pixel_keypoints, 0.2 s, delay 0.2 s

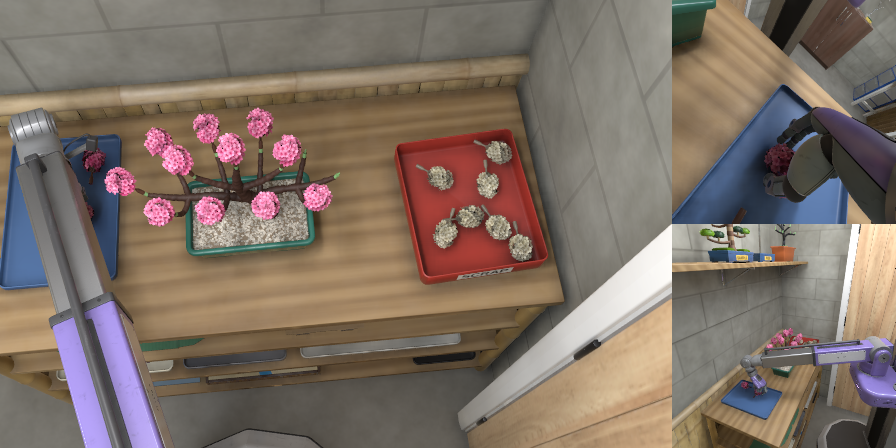R -513 -21 1401, -1 19 98, 9 98 -19, 45, tips 16 14 122, 24 74 123, 6 74 123, -8 29 65, -17 31 56. Base. Camera 2053, 0 -39 -92

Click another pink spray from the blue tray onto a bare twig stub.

R220458485242447488244512484t499489500i500516500m500516500r499501510l500501510 B500500500
